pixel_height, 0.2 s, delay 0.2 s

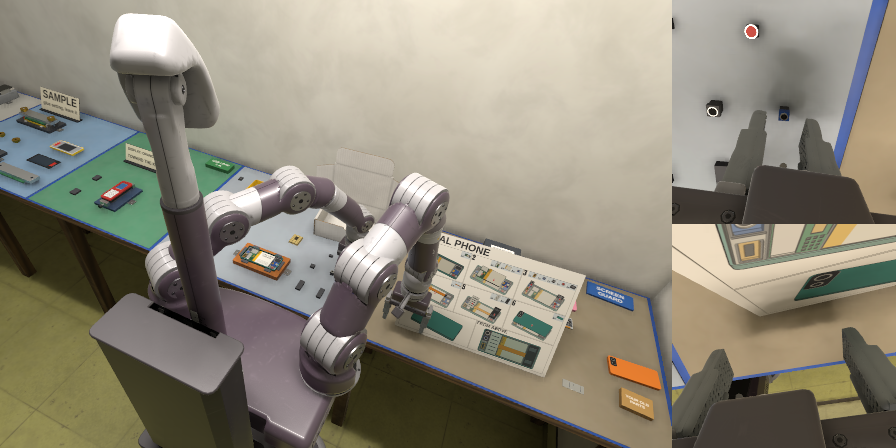R 261 943 671, 0 100 0, 92 0 -40, 94. L 123 964 855, 0 100 0, 87 0 -49, 30. Base. Camera 1008, 5 67 74, 100 -8 0

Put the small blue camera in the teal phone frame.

R403319066 L351273038500498500500 B500500500
